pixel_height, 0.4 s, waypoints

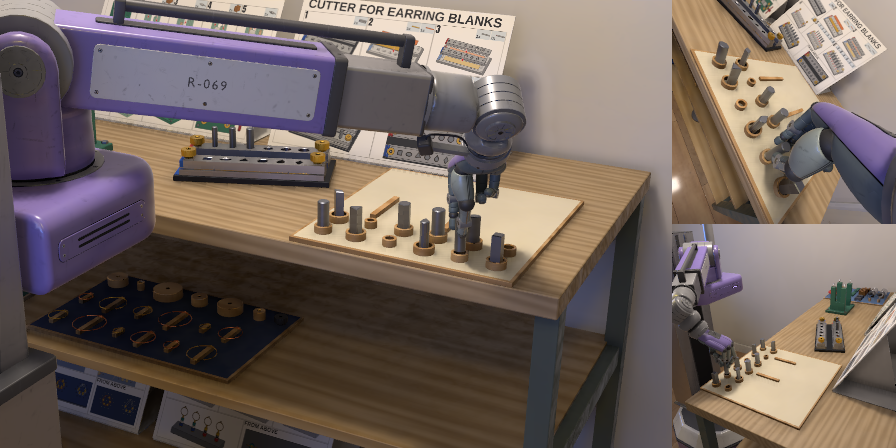R 184 563 1429, 0 100 0, -6 0 100, 10, tips 16 36 122, 24 61 123, 7 60 123, -8 29 70, -17 31 62. Base. Camera 626, 0 37 93, 100 -1 0

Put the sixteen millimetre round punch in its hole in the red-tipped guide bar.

R461207088500501500490t499507498i500498500m499495498r500500497l501500499
